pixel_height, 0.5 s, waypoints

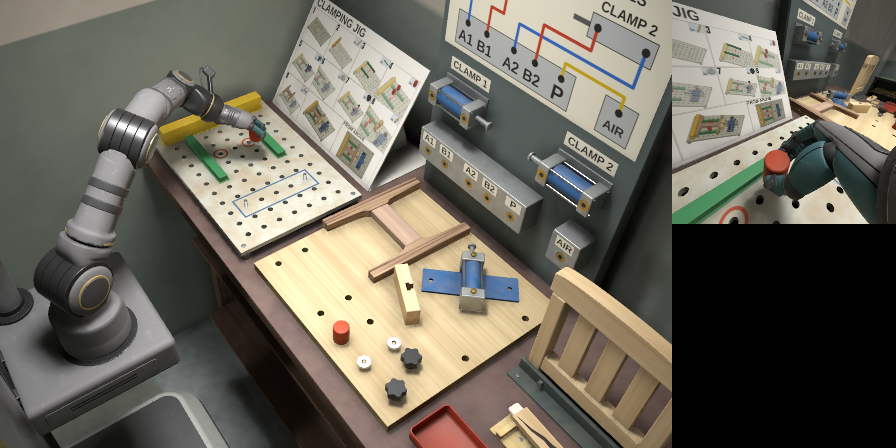R -194 965 1262, 28 82 49, 87 0 -49, 25, tips 13 20 104, 17 58 106, 3 57 105. Base. Camera 1078, 0 71 70, 100 0 0

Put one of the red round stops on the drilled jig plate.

R246124087501492500486t503520494i499485496m501494498 B500500500
